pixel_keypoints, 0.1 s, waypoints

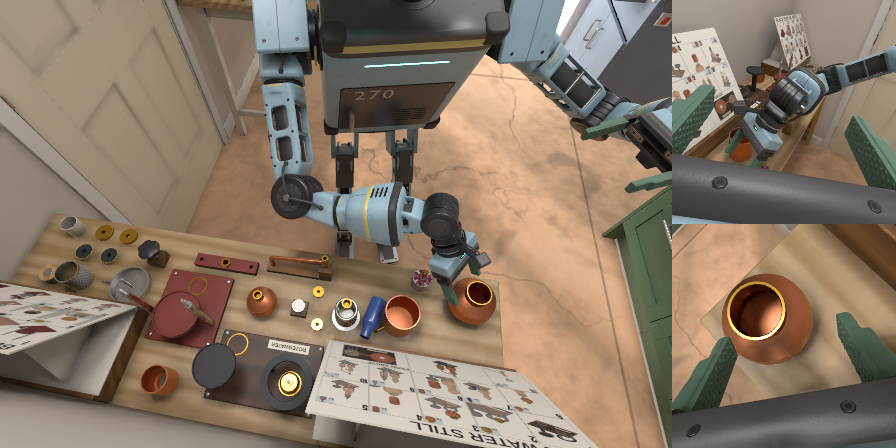R 290 138 803, 42 74 53, -67 65 -37, 84. L 462 -110 592, -96 26 -1, -23 -82 52, 110. Base. Camera 900, -1 -49 -87

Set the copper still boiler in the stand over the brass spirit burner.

R623530508648560507625610506 L840373500750361500799445500 B500500500
